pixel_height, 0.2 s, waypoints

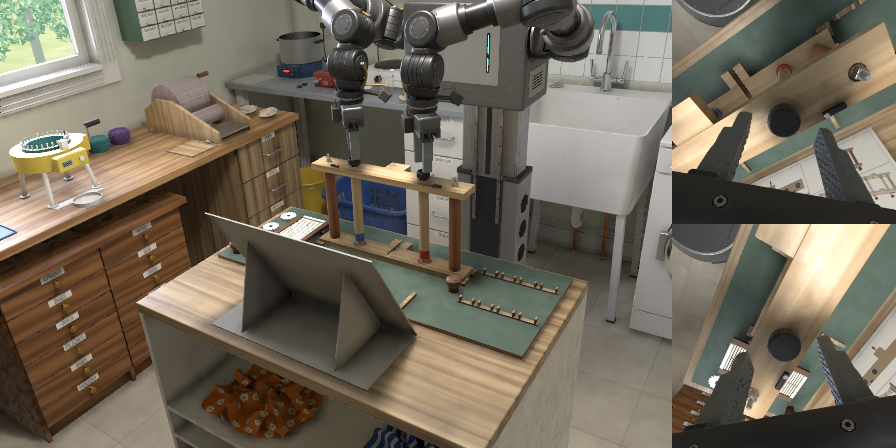R 1 538 1432, 0 100 0, 10 0 -100, 56. L 155 537 1321, -1 100 0, 17 0 -99, 56. Base. Camera 826, -4 46 89, 100 8 0

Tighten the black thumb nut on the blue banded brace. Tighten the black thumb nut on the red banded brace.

R353153277500484500500 L422166277501484499500 B500500500
